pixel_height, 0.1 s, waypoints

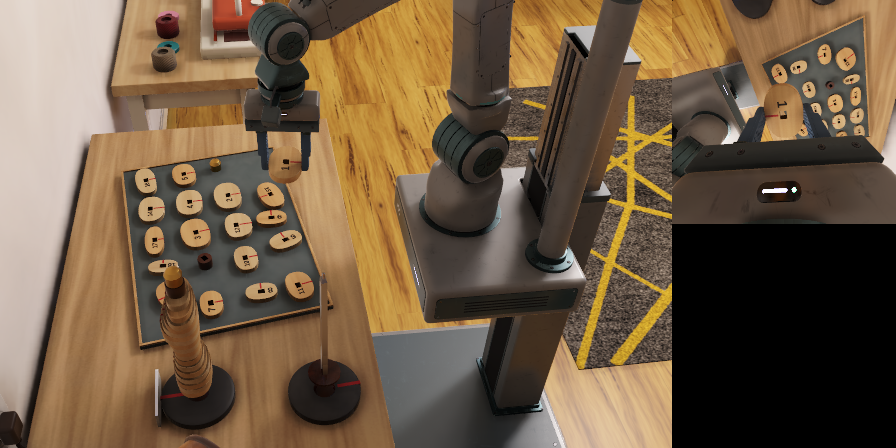R -78 707 924, 0 100 1, -100 0 2, 53. Base. Camera 1014, 0 67 74, 100 -1 0

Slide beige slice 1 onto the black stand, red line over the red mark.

R308208313499470500496 B500500500
